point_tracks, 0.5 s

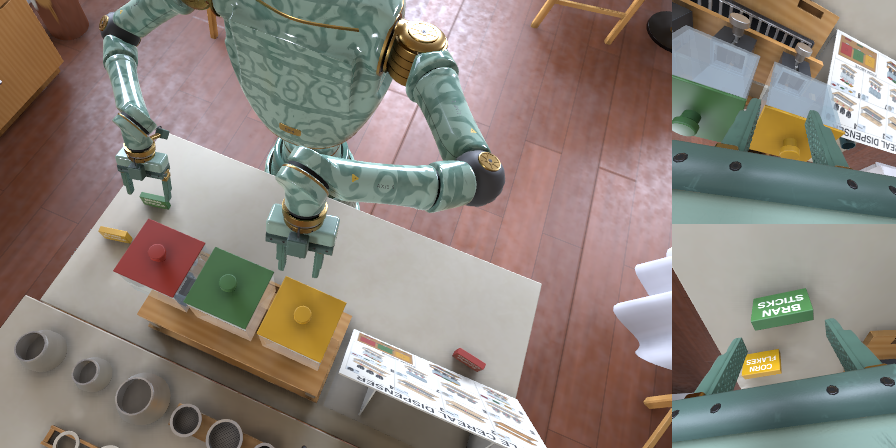R -479 -81 1196, -13 70 70, 98 19 -1, 87. L -65 74 823, -11 68 72, 98 21 -4, 50. Base. Camera 1153, 7 -42 -90
0: (140.5, 153.9, 1.112)
1: (127.7, 187.4, 1.197)
2: (168.7, 195.3, 1.196)
10: (302.7, 218.1, 0.736)
11: (317.7, 269.4, 0.821)
12: (278.9, 260.8, 0.824)
base: (0.000, 0.000, 0.000)

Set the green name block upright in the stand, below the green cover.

0: (141.2, 155.0, 1.116)
1: (128.2, 188.2, 1.201)
2: (169.0, 196.4, 1.200)
10: (388.6, 232.4, 0.800)
11: (376.0, 280.6, 0.883)
12: (351.1, 253.7, 0.901)
